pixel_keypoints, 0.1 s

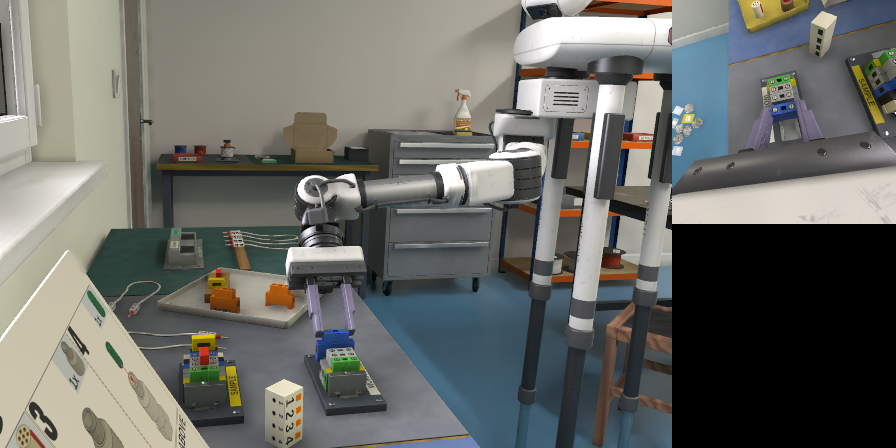R -2 143 863, 14 81 -57, -98 1 -22, 34. Base. Camera 396, 3 -98 -21

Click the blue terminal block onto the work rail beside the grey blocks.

R486547498512652496483655500
